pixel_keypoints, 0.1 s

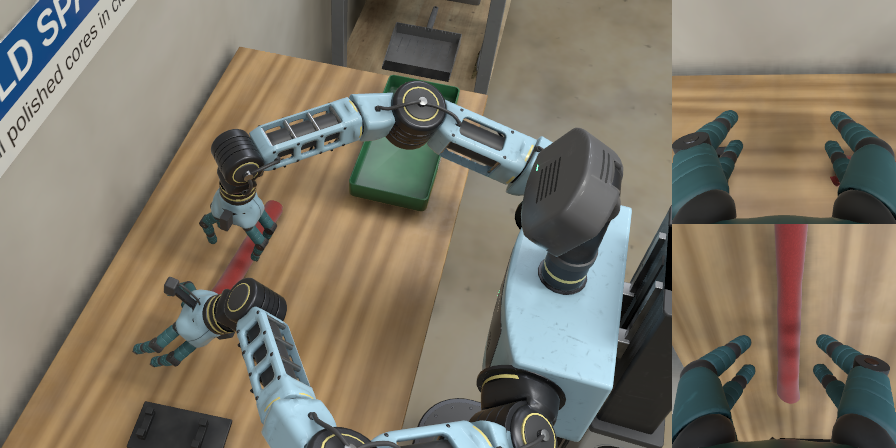R -175 26 1352, -10 59 80, 92 36 -15, 67, tips 18 -42 131, 19 42 131, -19 42 131, -19 -41 131. L -276 164 1217, -73 21 65, 31 -74 59, 96, tips 19 56 131, 19 -56 131, -19 -56 131, -19 56 131. Base. Camera 1156, 0 -62 -79

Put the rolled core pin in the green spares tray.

R403462504383510503423534504t500502500i500498500m500498500r500502500 L376636500346605501312697499t500500501i500500500m500500500r500500500 B500500500
